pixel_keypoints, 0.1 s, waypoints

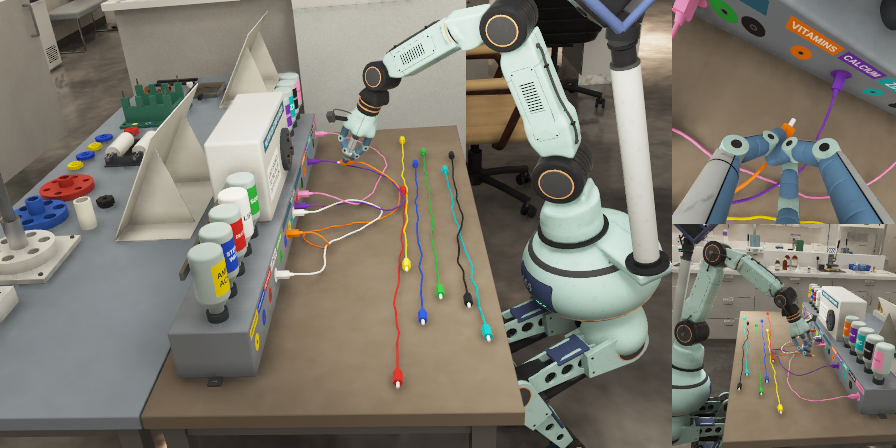R 28 -178 1791, -34 74 58, 21 -54 81, 5, tips 0 -6 145, -11 -6 126, -7 13 149. Base. Camera 767, -9 -88 -47

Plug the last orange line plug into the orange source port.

R518349507498407503498401500t500515491i501500501m511483492 B500500500
